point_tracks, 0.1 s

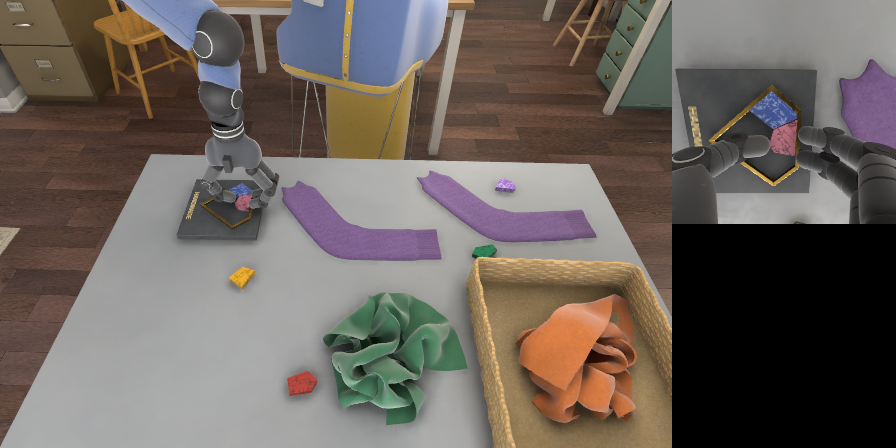R -205 -51 1006, 1 69 72, 100 5 -6, 31, tips 0 -28 159, 15 26 160, -15 26 161. Camera 726, 0 -69 -73
0: (233.5, 157.0, 0.920)
1: (231.4, 199.4, 1.008)
2: (254.0, 200.6, 1.005)
3: (0.000, -0.028, 0.159)
4: (0.015, 0.026, 0.160)
5: (-0.015, 0.026, 0.161)

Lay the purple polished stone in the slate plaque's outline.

0: (233.0, 154.9, 0.916)
1: (231.0, 197.7, 1.004)
2: (253.6, 198.6, 1.001)
3: (0.000, -0.028, 0.158)
5: (-0.015, 0.026, 0.160)
